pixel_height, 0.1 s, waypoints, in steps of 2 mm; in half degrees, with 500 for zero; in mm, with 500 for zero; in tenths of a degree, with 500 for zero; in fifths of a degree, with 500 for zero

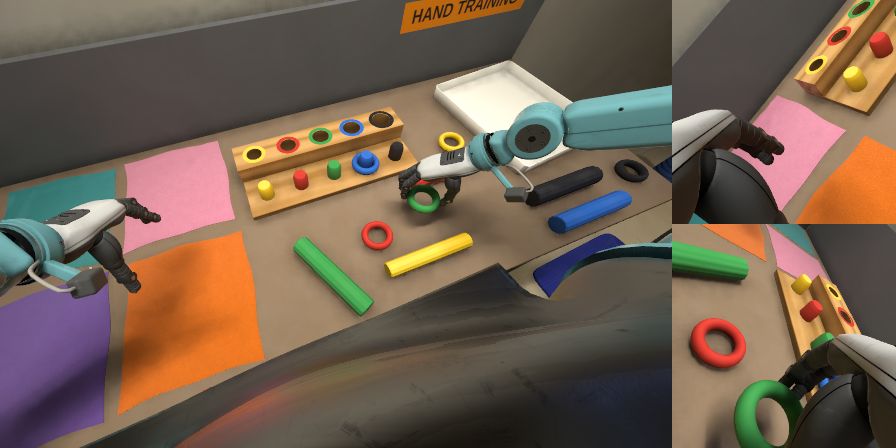R 193 462 324, 1 100 0, -95 0 30, 65, tips 15 7 124, 21 88 125, 4 87 125. L -306 375 163, 0 100 0, 12 0 -99, 96, tips 15 12 123, 21 -106 124, 4 -106 125. Base. Head -22 61. Camera 1338, 0 87 49, 100 0 0

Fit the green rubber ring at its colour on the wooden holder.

R416186448500500500485t500506500i500496500m500498500 L142248481i500500500 B500500500
